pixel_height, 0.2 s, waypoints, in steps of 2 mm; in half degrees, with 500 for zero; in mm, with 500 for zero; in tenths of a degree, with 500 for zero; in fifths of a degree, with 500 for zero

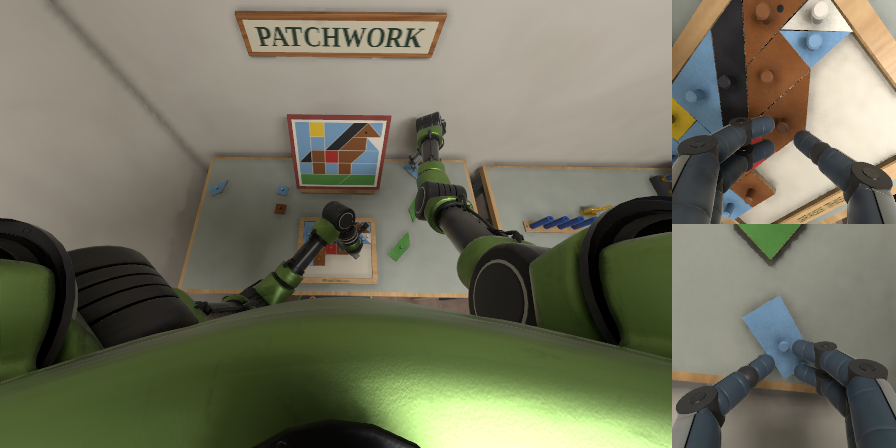R 357 821 599, -12 99 -3, -95 -12 -29, 15, tips 0 -17 146, 12 16 147, -12 16 146. L 38 819 222, -7 99 10, 65 12 -75, 16, tips 0 17 146, 12 -17 146, -12 -15 146. Base. Head -2 69. Camera 1674, 0 93 36, 100 0 0

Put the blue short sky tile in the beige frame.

R417163426t500500500i500500500m500499500 L340244434507507493501t500501500i500501500m500500500 B500500500
